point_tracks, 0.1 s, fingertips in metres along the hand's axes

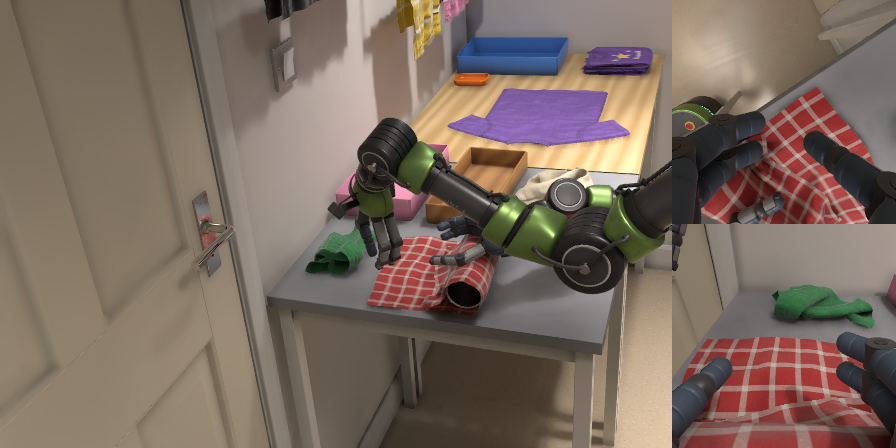R 201 40 1538, -88 17 44, 28 -56 78, 74, tips 0 -46 146, 12 45 147, -12 45 147. L 75 53 1434, 12 88 46, -46 -37 81, 27, tips 0 23 145, 12 -22 147, -12 -22 147. Base. Camera 849, -11 -88 -47
0: (503.5, 233.4, 1.486)
1: (437.2, 259.0, 1.502)
2: (445.9, 229.9, 1.575)
3 thumb: (0.000, -0.046, 0.146)
4 index: (0.012, 0.045, 0.147)
5 middle: (-0.012, 0.045, 0.147)
10: (370.7, 191.9, 1.379)
11: (370.8, 247.7, 1.454)
12: (384.3, 258.4, 1.415)
13 thumb: (0.000, 0.023, 0.145)
14 index: (0.012, -0.022, 0.147)
15 middle: (-0.012, -0.022, 0.147)
base: (0.000, 0.000, 0.000)

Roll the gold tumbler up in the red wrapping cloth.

0: (509.3, 234.2, 1.482)
1: (442.8, 259.8, 1.498)
2: (451.2, 230.2, 1.571)
3 thumb: (0.000, -0.047, 0.146)
10: (370.7, 191.9, 1.379)
11: (370.6, 247.6, 1.454)
12: (384.3, 258.4, 1.415)
13 thumb: (0.000, 0.024, 0.145)
14 index: (0.012, -0.022, 0.146)
